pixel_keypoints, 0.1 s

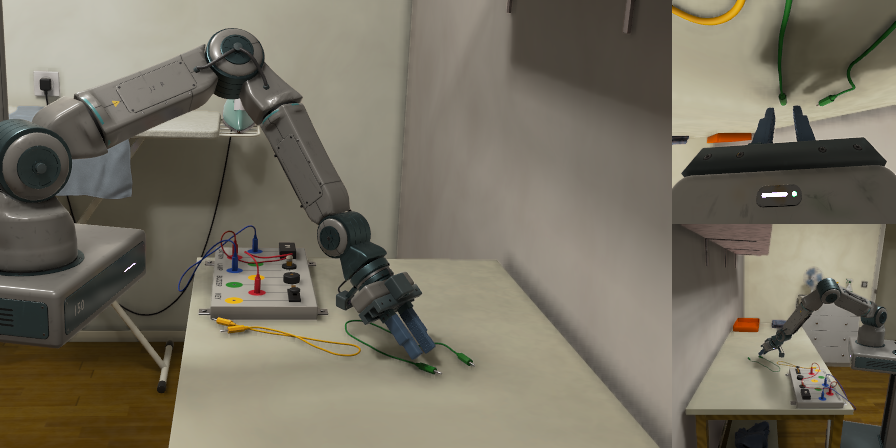R 133 195 1433, 54 79 -28, 65 -18 74, 26. Camera 605, 4 -96 -27

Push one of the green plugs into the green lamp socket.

R543602501576701501593688501
